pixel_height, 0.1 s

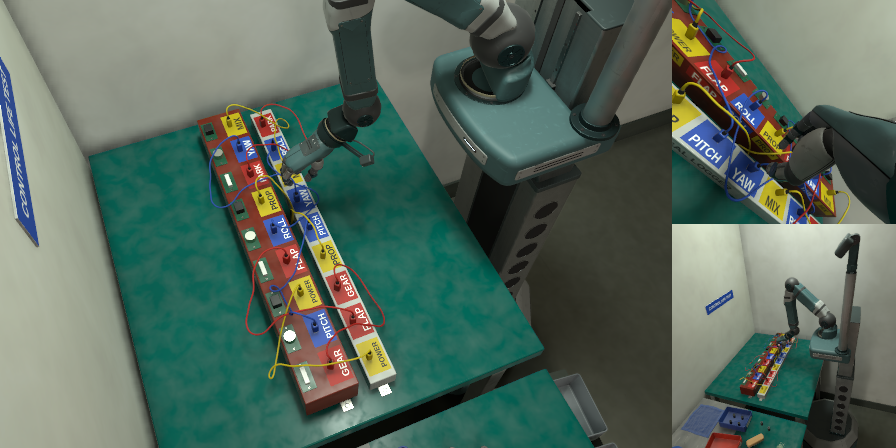R -81 1096 844, -15 98 13, -93 -10 -37, 14, tips 15 26 124, 15 67 125, 6 43 75. Base. Camera 1226, 0 83 55, 100 0 0

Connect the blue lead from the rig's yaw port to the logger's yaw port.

R298178133500500500502t500496500i500505500m500500500 B500500500
